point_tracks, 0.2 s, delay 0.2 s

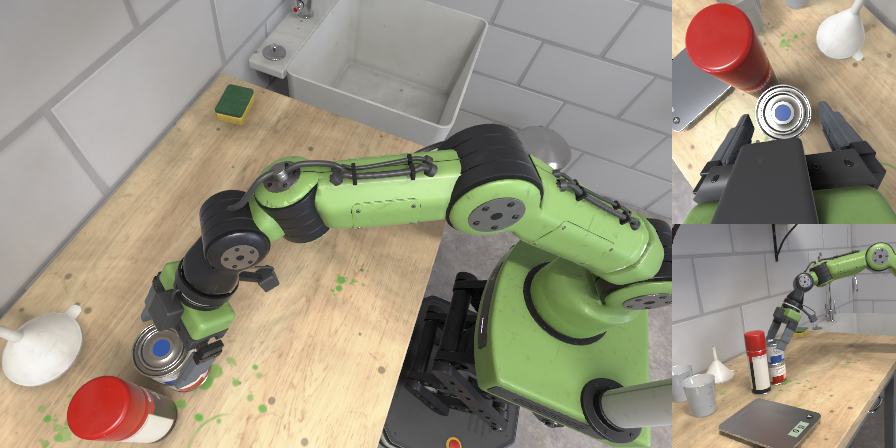R -221 159 513, -52 68 52, -59 -72 36, 94. Camera 1578, 8 -50 -86
0: (199.8, 289.0, 0.451)
1: (188.6, 379.7, 0.492)
2: (151.5, 308.1, 0.534)

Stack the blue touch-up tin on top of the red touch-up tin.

0: (216.8, 237.7, 0.391)
1: (202.7, 346.0, 0.432)
2: (159.6, 268.4, 0.474)
